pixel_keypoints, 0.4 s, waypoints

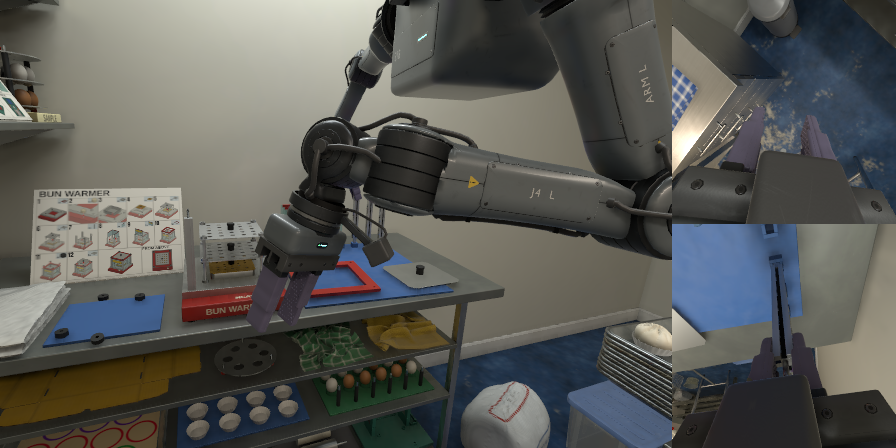R 86 -114 1504, 28 89 35, -34 -25 91, 19. L -75 111 444, -38 90 19, 58 8 81, 42. Base. Camera 482, 5 -97 -25

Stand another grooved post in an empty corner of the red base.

R485407463491446494489444479 L474501502 B500500500
